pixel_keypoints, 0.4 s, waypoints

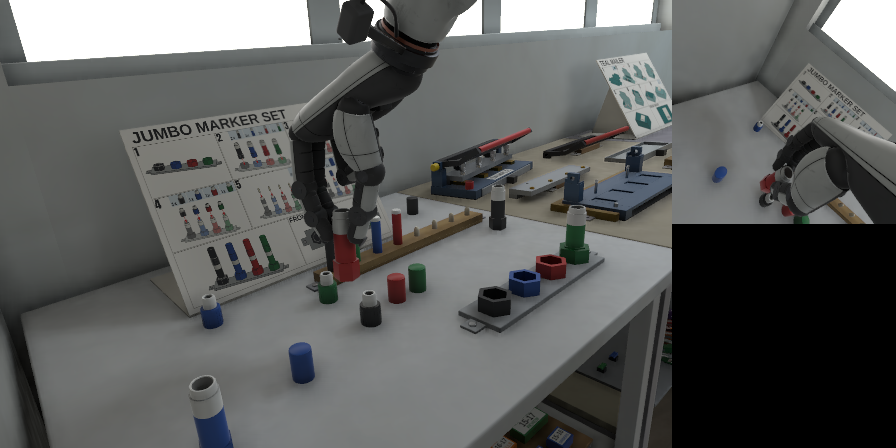R 9 2 530, 9 94 32, -72 -16 67, 14, tips 21 47 176, 34 83 177, 8 82 178, -15 61 79, -31 59 72. Base. Camera 1167, -10 -94 -32

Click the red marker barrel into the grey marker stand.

R586314567597464574582462552t504536486i497484494m499482491r500500500l501500501 B500500500
